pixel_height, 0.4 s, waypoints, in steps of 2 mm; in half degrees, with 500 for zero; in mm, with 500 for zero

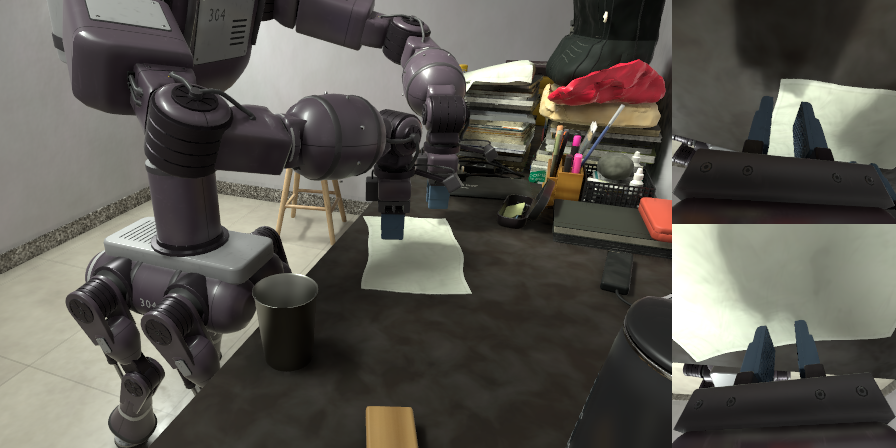R 100 377 823, 1 100 0, -7 0 -100, 25. L 205 375 961, 0 100 0, -5 0 -100, 25. Camera 1172, 0 41 91, 100 0 0

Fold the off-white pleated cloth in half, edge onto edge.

R372199397501500501500 L436199398
